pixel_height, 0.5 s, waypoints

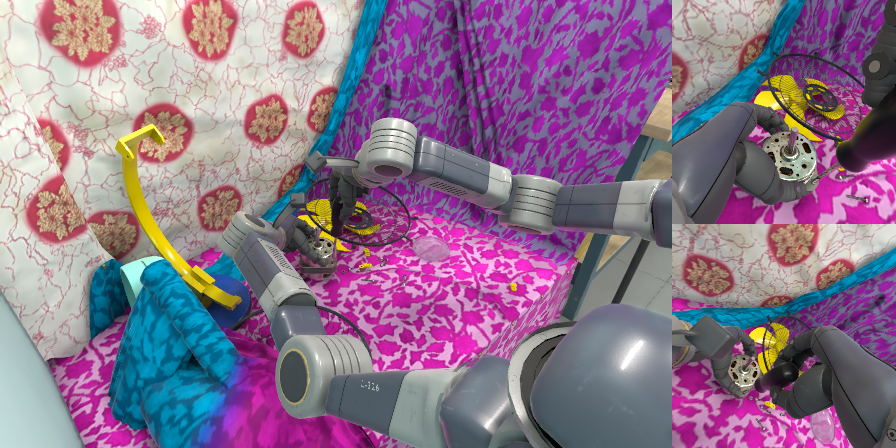R 3 488 712, -14 99 9, -24 -12 96, 19, tips 15 31 123, 24 66 125, 5 63 124, -10 40 62, -21 39 56. L -53 614 753, 62 76 18, 28 0 -96, 68, tips 15 -6 125, 24 -89 125, 6 -89 126, -11 -43 56, -22 -42 51. Camera 675, -1 59 81, 100 2 0

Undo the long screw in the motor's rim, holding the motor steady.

R335206188497468489487t500506498i499494498m501498499r500500496l500501496 L315248060500500500485t502457491i499520499m500523495r500500500l501501501
